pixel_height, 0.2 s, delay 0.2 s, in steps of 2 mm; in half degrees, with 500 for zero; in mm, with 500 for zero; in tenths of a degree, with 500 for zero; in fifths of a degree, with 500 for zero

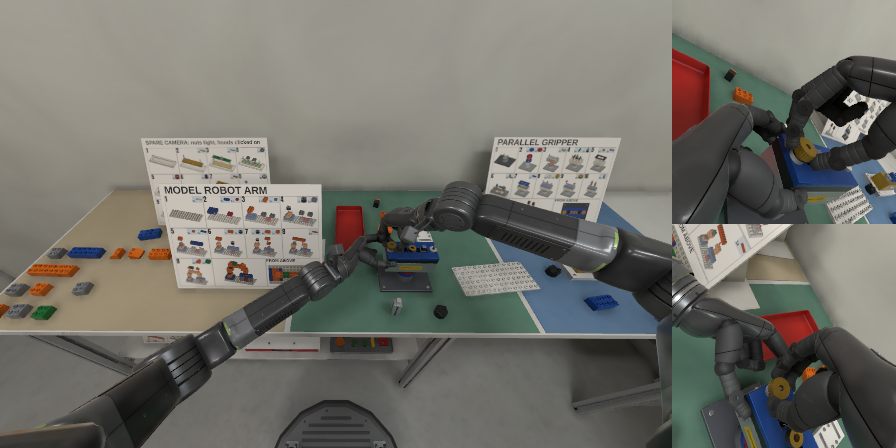R 146 481 402, 0 100 0, -60 0 80, 17, tips 15 29 124, 24 61 125, 6 61 124, -10 40 64, -21 39 57. L 146 517 403, 98 21 -1, -1 0 -100, 53, tips 15 -12 124, 24 -80 125, 6 -80 125, -10 -43 56, -22 -42 51. Base. Head 0 45. Camera 1469, 0 71 71, 100 0 0

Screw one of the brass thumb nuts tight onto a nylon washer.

R391243495500594499485t501515496i499492497m500496499r500500495l500500496 L389252476500500500485t501485498i499510499m500506499r500501500l500500500 B500500500 E500500
